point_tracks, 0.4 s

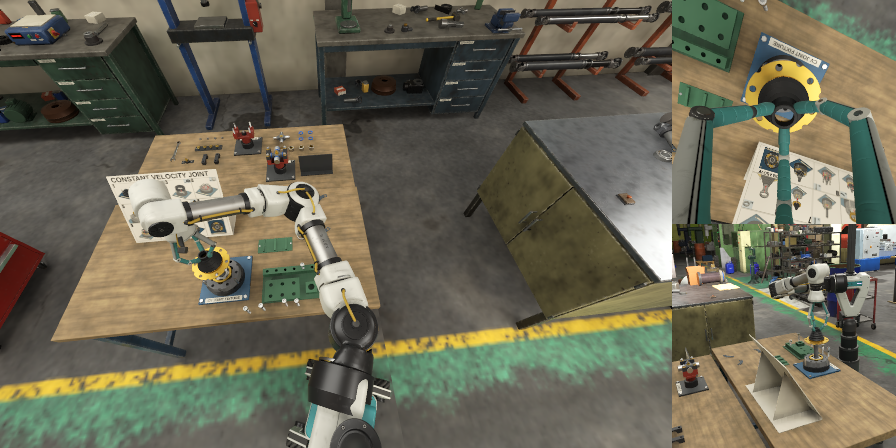R -441 102 841, -2 55 83, -100 -3 0, 27, tips 0 -19 197, 17 10 198, -17 10 198. Base. Head -76 56. Camera 987, 0 -56 -83
0: (185.0, 235.4, 0.741)
1: (209.3, 254.1, 0.841)
2: (195.3, 253.7, 0.841)
3: (0.000, -0.019, 0.197)
4: (0.017, 0.010, 0.198)
5: (-0.017, 0.010, 0.198)
base: (0.000, 0.000, 0.000)
head: (-1.325, 0.977)

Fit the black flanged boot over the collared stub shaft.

0: (193.0, 243.4, 0.780)
1: (215.0, 260.2, 0.881)
2: (201.7, 259.7, 0.881)
3: (0.000, 0.009, 0.187)
4: (-0.022, -0.012, 0.178)
5: (0.022, -0.014, 0.178)
